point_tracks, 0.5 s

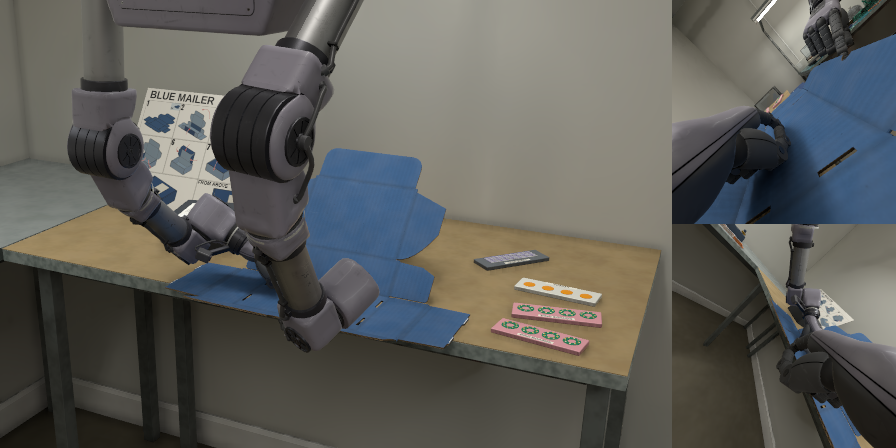R -45 192 1332, 3 78 63, -49 -54 69, 0, tips 33 79 94, 26 107 123, 5 40 64, -11 37 58, -27 36 54. L -75 140 1555, 40 89 21, -82 25 51, 0, tips 32 -78 94, 26 -109 121, 5 -41 64, -11 -37 59, -27 -36 55. Base. Camera 1415, 1 -95 -32
0: (302.2, 289.4, 1.257)
1: (309.3, 349.0, 1.326)
2: (303.4, 340.9, 1.339)
3: (0.033, 0.079, 0.094)
4: (0.026, 0.107, 0.123)
5: (0.005, 0.040, 0.064)
6: (-0.011, 0.037, 0.058)
7: (-0.027, 0.036, 0.054)
10: (266.7, 241.1, 1.530)
11: (289.7, 300.2, 1.560)
12: (298.4, 298.0, 1.550)
13: (0.032, -0.078, 0.094)
14: (0.026, -0.109, 0.121)
15: (0.005, -0.041, 0.064)
16: (-0.011, -0.037, 0.059)
17: (-0.027, -0.036, 0.055)
base: (0.000, 0.000, 0.000)

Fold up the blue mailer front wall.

0: (316.3, 246.2, 1.304)
1: (328.2, 310.9, 1.359)
2: (322.6, 304.7, 1.375)
3: (0.033, 0.078, 0.094)
4: (0.026, 0.111, 0.121)
10: (266.3, 245.5, 1.529)
11: (288.7, 304.4, 1.561)
12: (297.5, 302.4, 1.551)
13: (0.033, -0.066, 0.105)
14: (0.026, -0.106, 0.123)
17: (-0.027, -0.036, 0.054)
